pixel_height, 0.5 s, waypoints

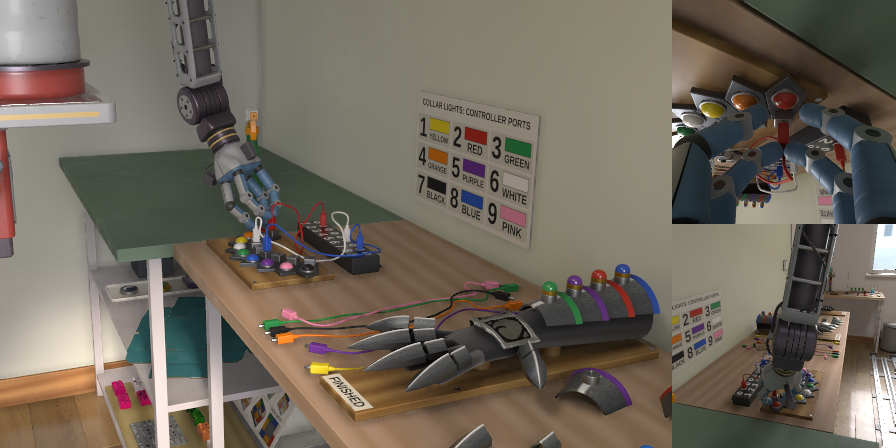R -131 400 1507, 49 81 -32, 54 1 84, 26, tips 18 -21 147, 18 21 147, -18 7 144, -18 -9 144. Base. Camera 451, 0 26 96, 100 -1 0

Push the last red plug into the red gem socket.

R264223037500500500499t500500500i500500500m500488494r499510496 B500499500
